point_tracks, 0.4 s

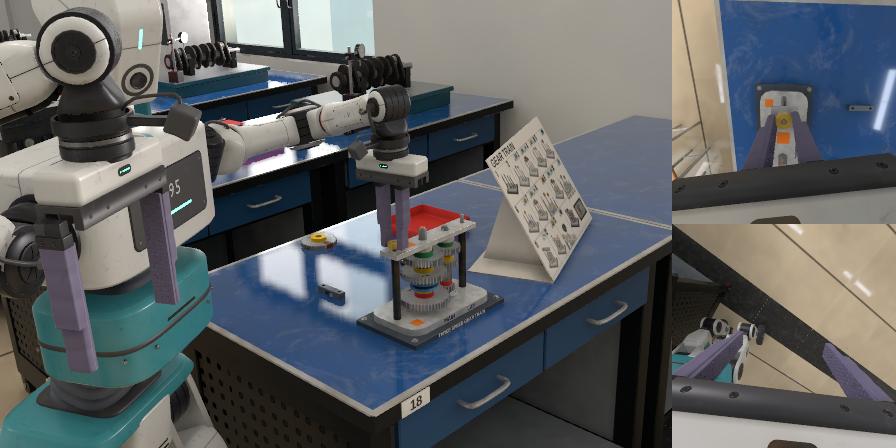R -199 93 753, 6 94 34, -34 34 -88, 128. L 109 31 1478, 7 94 34, -79 -16 59, 25. Base. Camera 731, -6 -94 -34
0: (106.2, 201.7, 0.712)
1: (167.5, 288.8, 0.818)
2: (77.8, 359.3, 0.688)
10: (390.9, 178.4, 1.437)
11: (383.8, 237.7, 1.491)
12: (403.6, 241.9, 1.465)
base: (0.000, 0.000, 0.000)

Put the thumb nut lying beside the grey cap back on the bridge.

0: (106.1, 201.9, 0.712)
1: (167.5, 289.0, 0.818)
2: (77.7, 359.6, 0.688)
10: (390.8, 179.8, 1.435)
11: (392.8, 238.0, 1.492)
12: (393.0, 244.6, 1.461)
